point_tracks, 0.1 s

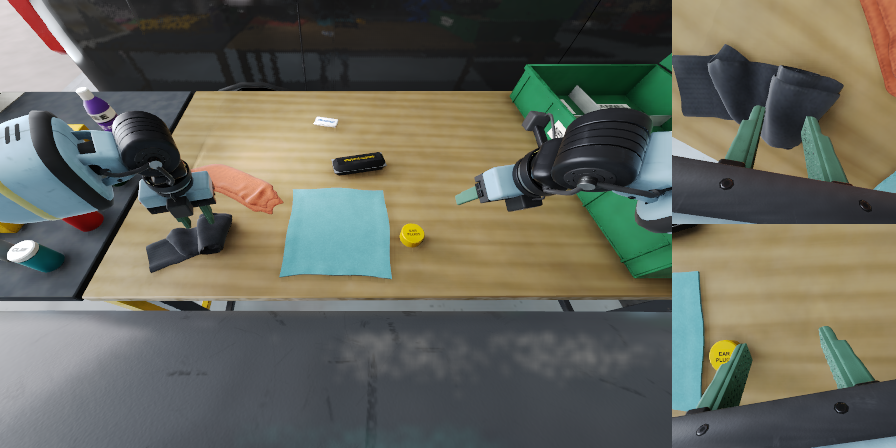R 288 -56 482, -6 13 99, 98 -15 8, 65. L -303 -9 530, -12 52 85, 94 -20 26, 36. Base. Head 0 58. Camera 518, 0 -53 -85
0: (530.3, 176.0, 0.363)
1: (458.3, 198.2, 0.479)
2: (498.1, 192.1, 0.486)
10: (173.4, 183.0, 0.428)
11: (211.5, 216.3, 0.537)
12: (183.5, 221.4, 0.522)
base: (0.000, 0.000, 0.000)
head: (0.002, 1.010)

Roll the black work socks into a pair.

0: (530.4, 176.0, 0.363)
1: (458.3, 198.2, 0.478)
2: (498.1, 192.1, 0.486)
10: (197.3, 176.6, 0.434)
11: (221.1, 213.4, 0.540)
12: (192.3, 215.8, 0.518)
